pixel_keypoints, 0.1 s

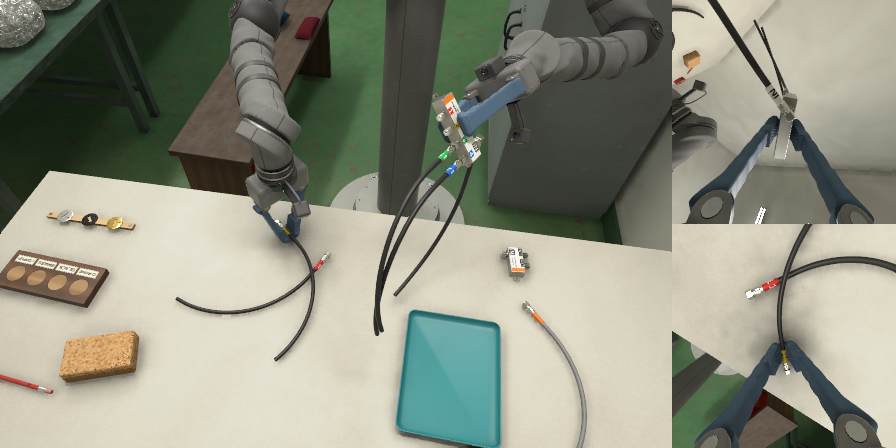R -93 14 936, 4 62 78, -78 51 -37, 6. L 169 -136 674, -62 54 -57, 61 -12 -78, 16. Camera 753, -4 -62 -78

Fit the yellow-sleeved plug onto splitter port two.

R438413448451478452442487454 L657302500626349509615355490
